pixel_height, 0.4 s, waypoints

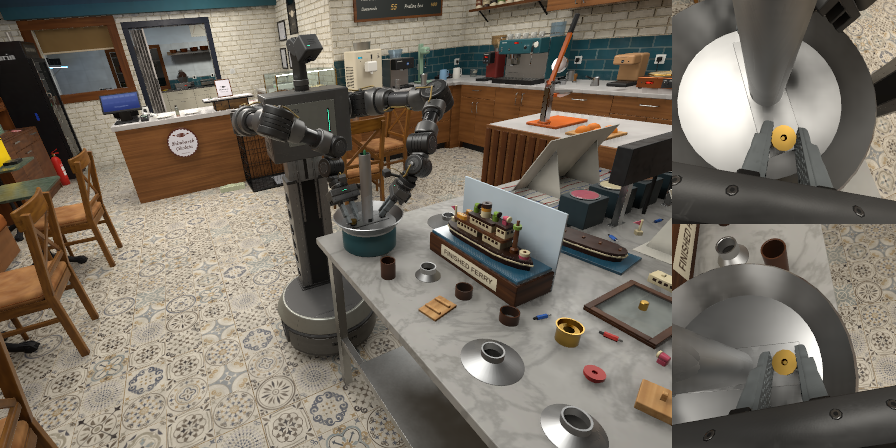R 11 559 1152, 30 79 -53, -87 0 -50, 25. L 122 559 1200, -61 79 6, 7 -1 100, 25. Base. Camera 680, -4 44 89, 100 9 0

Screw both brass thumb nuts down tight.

R352218122500514500489 L382210121500519500490 B500500500
